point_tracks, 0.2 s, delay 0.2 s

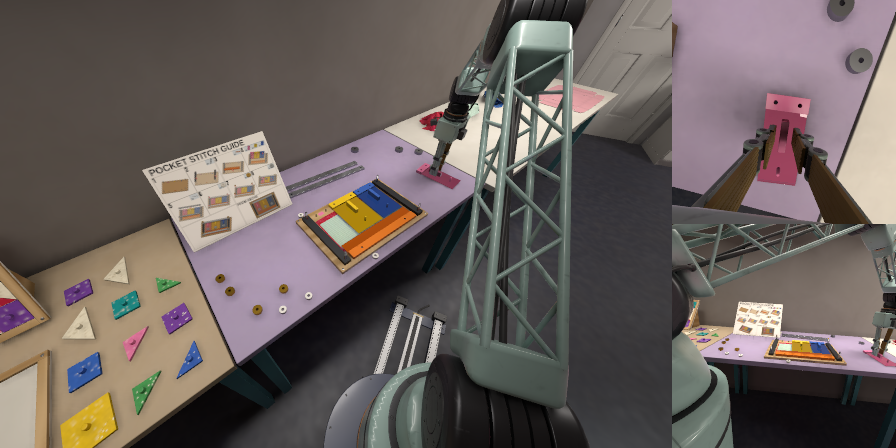R 467 -258 1140, 0 67 74, 68 -54 49, 32. Base. Head -13 48. Camera 705, 0 -67 -74
0: (443.8, 144.1, 1.051)
1: (432.7, 170.1, 1.127)
2: (438.1, 165.2, 1.153)
base: (0.000, 0.000, 0.000)
head: (-0.230, 0.832)

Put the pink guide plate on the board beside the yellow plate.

0: (443.9, 144.0, 1.051)
1: (434.4, 168.5, 1.134)
2: (436.6, 166.6, 1.145)
